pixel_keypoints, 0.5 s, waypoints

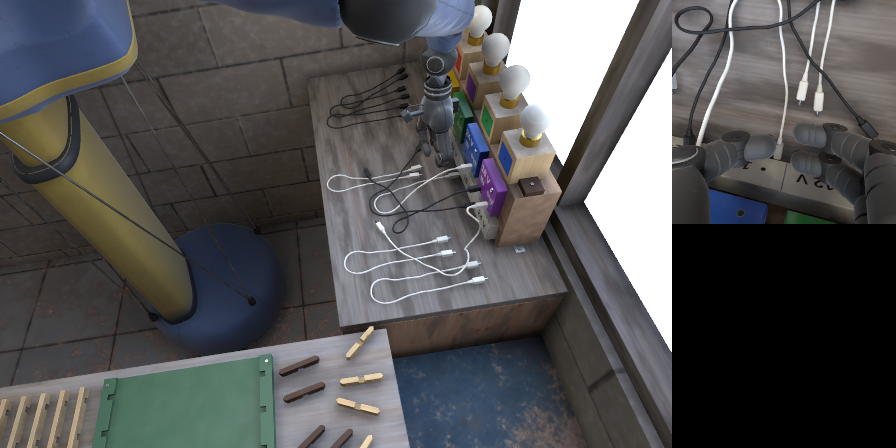R 250 -168 1115, 13 69 71, -19 -68 70, 15, tips 0 -19 158, 15 18 160, -15 18 160. Camera 1683, -10 -58 -81

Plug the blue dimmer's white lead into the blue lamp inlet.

R600360516601422522596405523t500498500i500502500m500502500
